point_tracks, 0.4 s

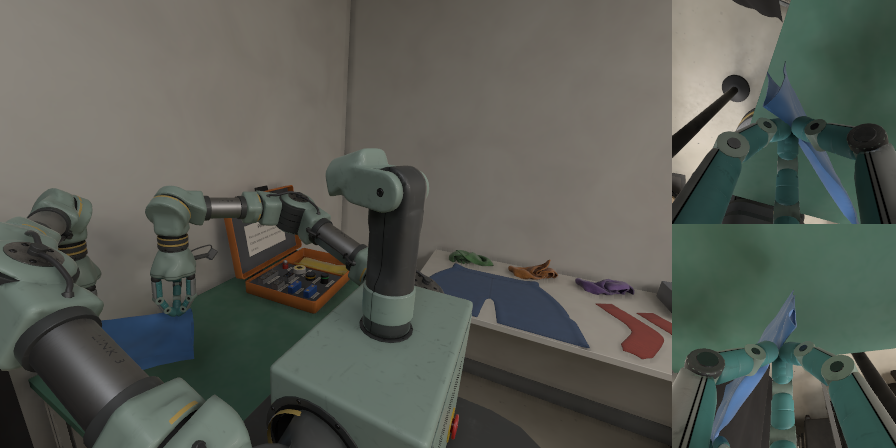R -364 195 702, -9 96 26, 37 27 -89, 0, tips 0 -14 145, 6 1 147, -4 1 147. L -532 207 636, -9 96 27, -37 -28 88, 2, tips 0 16 144, 5 1 147, -6 1 147. Base. Camera 622, 4 -96 -28
0: (173.0, 259.6, 0.671)
1: (175.6, 306.3, 0.711)
2: (174.7, 311.0, 0.692)
3: (0.000, -0.014, 0.145)
4: (0.006, 0.001, 0.147)
5: (-0.004, 0.001, 0.147)
10: (69.5, 269.8, 0.604)
11: (79.4, 320.2, 0.646)
12: (75.5, 326.2, 0.626)
13: (0.000, 0.016, 0.144)
14: (0.005, 0.001, 0.147)
15: (-0.006, 0.001, 0.147)
base: (0.000, 0.000, 0.000)

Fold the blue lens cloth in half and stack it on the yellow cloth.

0: (173.0, 259.6, 0.649)
1: (176.6, 306.3, 0.695)
2: (173.5, 313.7, 0.667)
3: (0.000, -0.003, 0.140)
4: (-0.015, -0.009, 0.132)
5: (0.016, -0.009, 0.132)
10: (71.5, 265.5, 0.602)
11: (82.6, 314.5, 0.650)
12: (74.3, 323.9, 0.619)
13: (0.000, 0.007, 0.139)
14: (-0.017, 0.010, 0.131)
15: (0.016, 0.010, 0.132)
